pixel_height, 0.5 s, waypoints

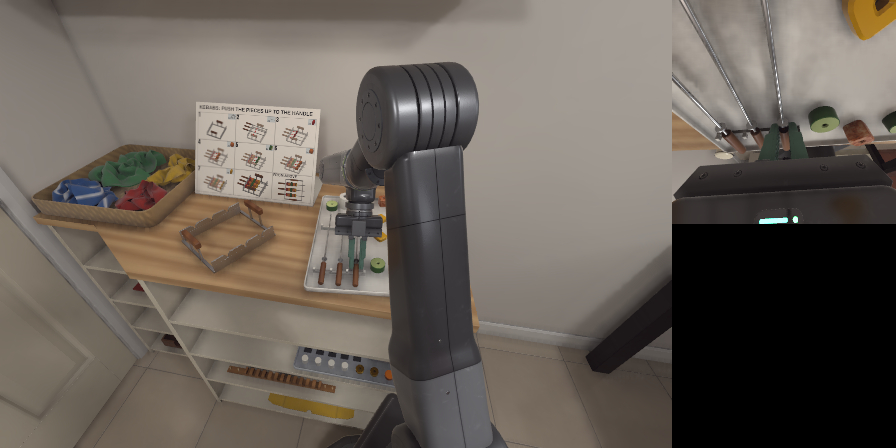R 51 527 493, -4 87 -50, 100 0 -9, 13. Base. Head 40 39. Camera 673, 0 63 78, 100 0 0

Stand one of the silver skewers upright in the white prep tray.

R356248190502509499488 B500500500 E500500
